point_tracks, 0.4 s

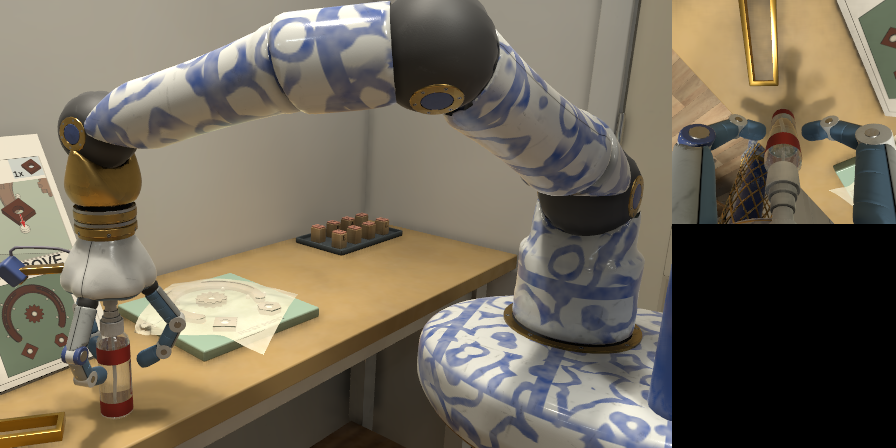R -234 152 679, -3 96 26, 23 -25 94, 43, tips 0 -30 133, 25 15 132, -26 15 133. Base. Camera 383, 3 -97 -26
0: (107.5, 259.5, 0.647)
1: (96.9, 381.3, 0.649)
2: (130.3, 353.8, 0.708)
3: (0.000, -0.030, 0.133)
4: (0.025, 0.015, 0.132)
5: (-0.026, 0.015, 0.133)
base: (0.000, 0.000, 0.000)

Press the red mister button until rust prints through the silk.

0: (109.6, 280.3, 0.653)
1: (99.1, 401.0, 0.655)
2: (131.9, 372.2, 0.714)
4: (0.026, 0.014, 0.132)
